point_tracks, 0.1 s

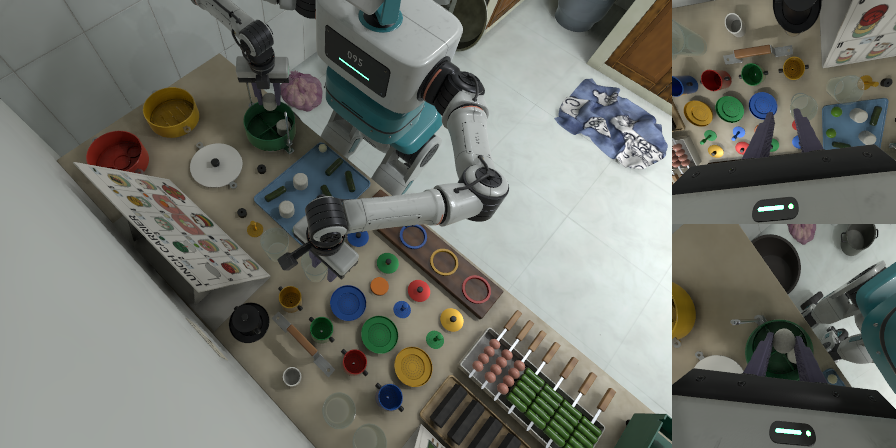R -192 -358 1179, -5 24 97, 100 -1 5, 39. L -25 99 905, -3 41 91, -73 -63 26, 36. Base. Camera 1045, 4 -41 -91
0: (263.2, 73.7, 1.063)
1: (258.0, 98.4, 1.178)
2: (278.6, 98.6, 1.181)
10: (324.4, 248.4, 0.796)
11: (314.6, 259.3, 0.913)
12: (333.1, 276.3, 0.898)
base: (0.000, 0.000, 0.000)

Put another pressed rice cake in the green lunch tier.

0: (263.9, 78.0, 1.076)
1: (258.8, 101.9, 1.191)
2: (279.0, 102.1, 1.194)
10: (324.4, 248.4, 0.796)
11: (314.7, 259.3, 0.913)
12: (333.1, 276.2, 0.898)
